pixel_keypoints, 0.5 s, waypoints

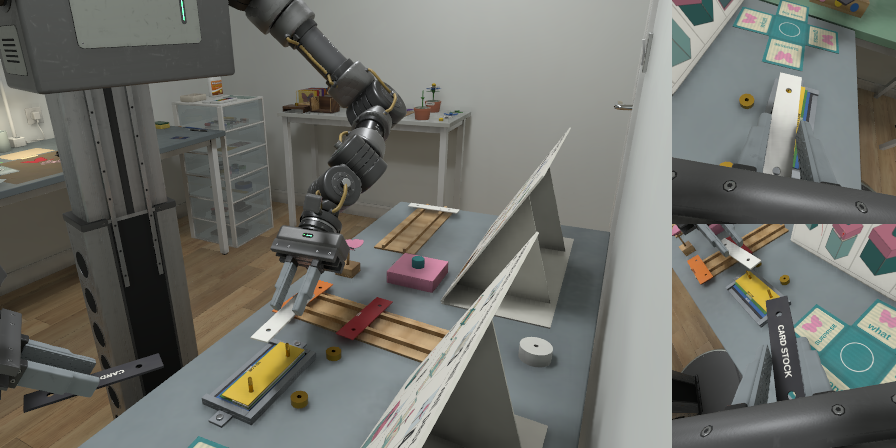R -275 165 544, 70 41 58, 49 31 -81, 27. L -71 120 751, -32 83 -45, -90 -13 41, 27. Base. Camera 487, -3 -93 -37

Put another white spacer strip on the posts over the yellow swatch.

R132679501246708497250739504 L469568464426669466448680465 B500500500
